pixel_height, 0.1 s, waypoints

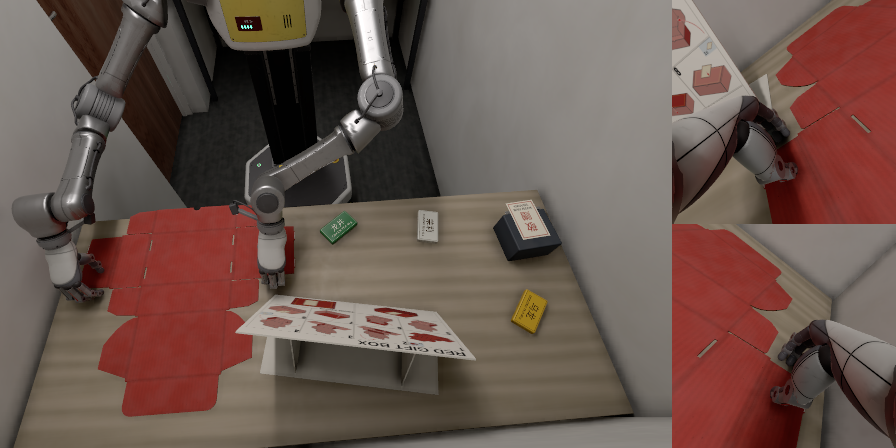R -640 881 318, 4 99 9, 7 9 -99, 44, tips 14 21 134, 25 81 135, 7 81 135, -11 81 131. L -181 880 351, -6 99 9, -7 -9 99, 44, tips 14 -21 134, 25 -82 136, 6 -81 135, -11 -82 131. Base. Camera 899, -1 88 48, 100 1 0

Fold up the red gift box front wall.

R099270021501500500501t500500500i499499500m500501501r500500500 L270257021501500499501t500500500i500500499m500500501r500500500 B500500500
